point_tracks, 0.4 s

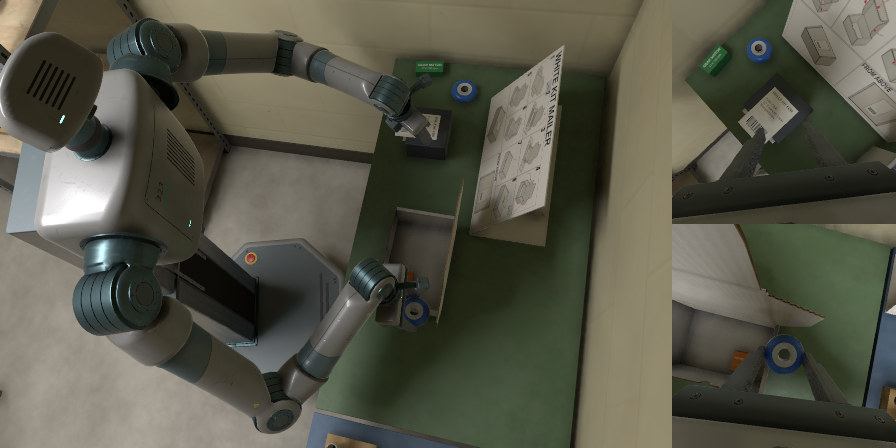R 179 204 1361, 41 36 83, -15 93 -33, 70. L 212 -244 1525, 35 17 92, 66 66 -37, 70. Camera 1483, -17 -35 -92
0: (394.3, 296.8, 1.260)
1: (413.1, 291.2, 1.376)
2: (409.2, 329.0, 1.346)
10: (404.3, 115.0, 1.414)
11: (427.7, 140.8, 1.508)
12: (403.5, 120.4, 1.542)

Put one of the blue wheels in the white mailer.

0: (408.5, 258.9, 1.315)
1: (426.6, 259.6, 1.427)
2: (420.5, 290.9, 1.402)
10: (412.3, 75.4, 1.450)
11: (434.8, 97.6, 1.549)
12: (405.0, 85.8, 1.578)
